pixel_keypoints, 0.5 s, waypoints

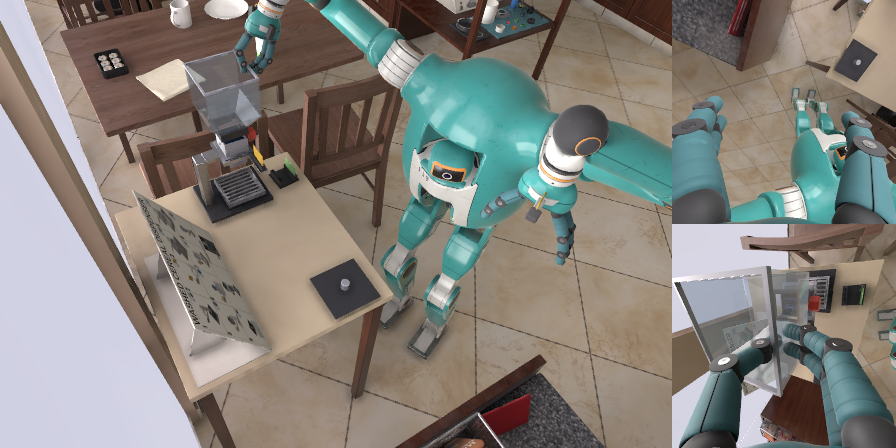R -222 -393 1252, -43 73 54, 75 -5 66, 0, tips 0 -11 145, 12 6 146, -12 6 145. L 335 15 883, -4 63 78, -79 -50 36, 126, tips 0 75 145, 12 -74 147, -12 -74 147. Base. Camera 1167, 4 -62 -78

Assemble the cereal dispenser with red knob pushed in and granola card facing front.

R429206507409271506415273506t500520489i500485492m500486493 L711442499
